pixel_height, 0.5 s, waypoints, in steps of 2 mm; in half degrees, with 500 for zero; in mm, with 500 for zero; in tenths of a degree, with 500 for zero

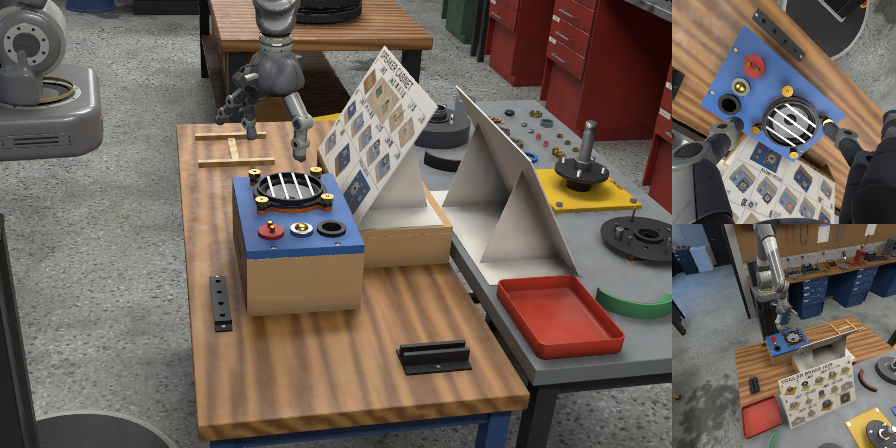R -90 599 1464, 0 100 0, -73 0 68, 109, tips 0 -68 176, 30 124 157, 0 65 178, -30 125 157. Base. Camera 1694, 2 47 88, 100 -5 0

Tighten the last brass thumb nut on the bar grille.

done
